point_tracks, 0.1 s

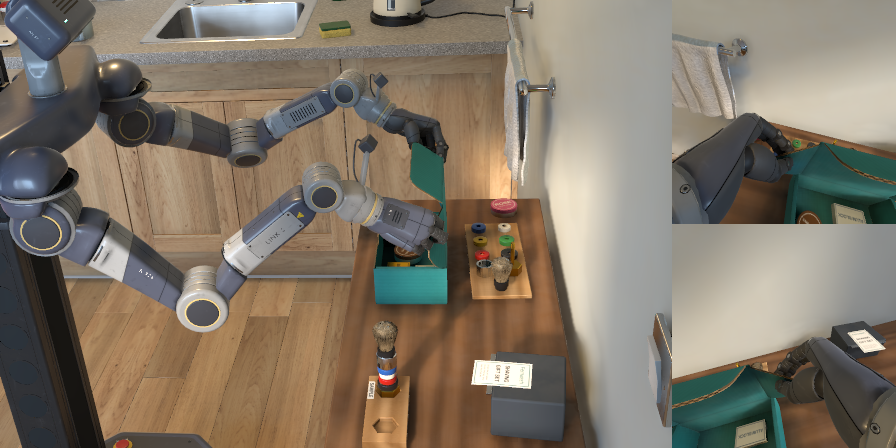R 171 17 1641, 46 32 83, 81 23 -54, 0, tips 14 41 124, 23 53 125, 7 55 126, -10 43 56, -22 42 51. L 202 -123 1886, 32 92 -23, -92 25 -30, 0, tips 14 -39 124, 24 -51 125, 6 -53 126, -10 -42 56, -22 -42 51. Base. Camera 1000, -7 -87 -49
0: (404.2, 210.2, 1.542)
1: (426.6, 231.1, 1.647)
2: (436.3, 233.7, 1.636)
3: (0.014, 0.041, 0.124)
4: (0.023, 0.053, 0.125)
5: (0.007, 0.055, 0.126)
6: (-0.010, 0.043, 0.056)
7: (-0.022, 0.042, 0.051)
10: (413.9, 110.0, 1.913)
11: (429.5, 163.6, 1.883)
12: (438.2, 161.4, 1.889)
13: (0.014, -0.039, 0.124)
14: (0.024, -0.051, 0.125)
15: (0.006, -0.053, 0.126)
16: (-0.010, -0.042, 0.056)
17: (-0.022, -0.042, 0.051)
base: (0.000, 0.000, 0.000)

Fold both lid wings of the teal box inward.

0: (392.1, 207.6, 1.562)
1: (422.3, 227.7, 1.660)
2: (430.9, 231.1, 1.648)
3: (0.018, 0.052, 0.120)
4: (0.023, 0.050, 0.124)
5: (0.006, 0.046, 0.122)
6: (-0.011, 0.043, 0.055)
7: (-0.021, 0.041, 0.051)
10: (403.5, 115.0, 1.902)
11: (425.5, 167.0, 1.872)
12: (433.5, 164.2, 1.880)
13: (0.016, -0.047, 0.120)
14: (0.023, -0.046, 0.123)
15: (0.005, -0.046, 0.123)
16: (-0.011, -0.042, 0.057)
17: (-0.021, -0.041, 0.052)
